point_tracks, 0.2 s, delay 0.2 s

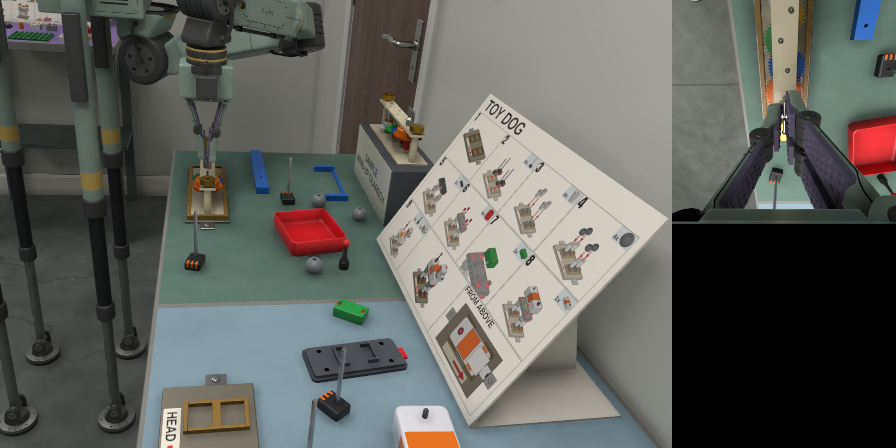R -219 -128 1027, -10 88 46, 98 0 20, 3. Base. Camera 497, 10 -88 -46
0: (205.8, 78.0, 0.971)
1: (199.0, 147.8, 1.024)
2: (213.0, 148.2, 1.029)
base: (0.000, 0.000, 0.000)

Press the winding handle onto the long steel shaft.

0: (206.1, 83.3, 0.976)
1: (200.3, 152.5, 1.030)
2: (212.2, 152.8, 1.034)
